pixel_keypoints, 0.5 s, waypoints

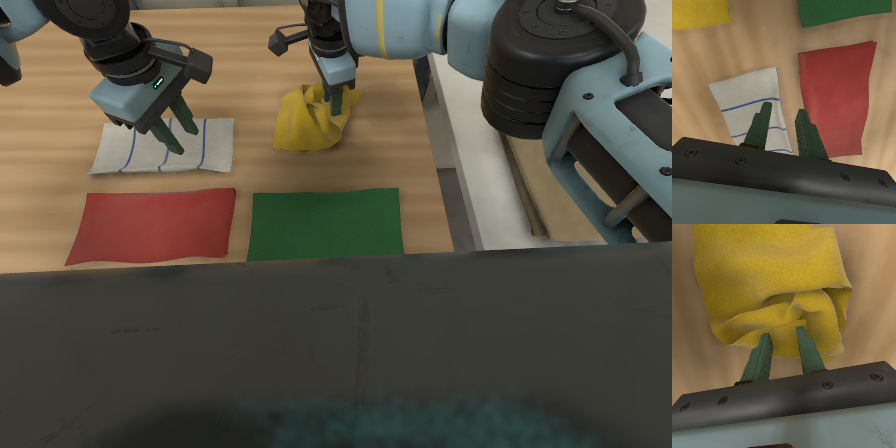R -7 -242 606, 1 40 92, -34 -86 38, 30. L -235 -134 466, 0 40 91, -37 85 -38, 30. Base. Head -3 66. Camera 1304, 0 -41 -91

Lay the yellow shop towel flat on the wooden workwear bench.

R494237509 L299266500
